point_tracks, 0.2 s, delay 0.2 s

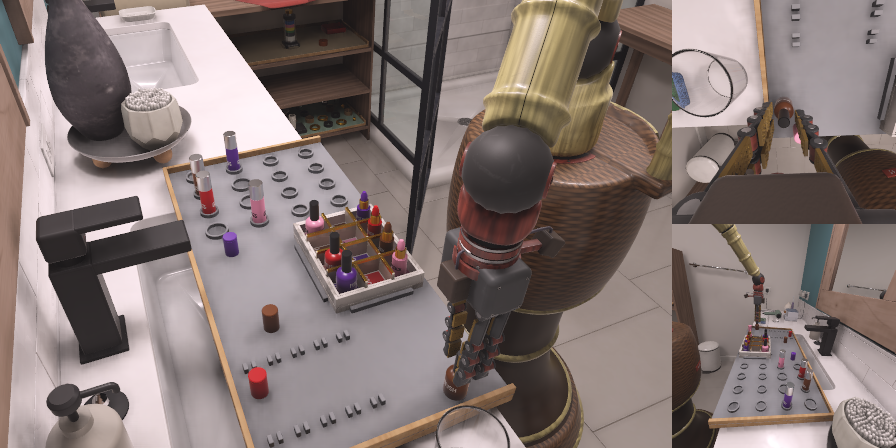R 159 165 684, 0 78 63, -38 -58 72, 31. Base. Camera 648, 0 -78 -63
0: (477.7, 287.2, 0.609)
1: (473.2, 370.3, 0.666)
2: (450.9, 339.8, 0.702)
base: (0.000, 0.000, 0.000)

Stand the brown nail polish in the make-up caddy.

0: (477.8, 287.1, 0.609)
1: (468.2, 363.4, 0.673)
2: (455.6, 346.2, 0.694)
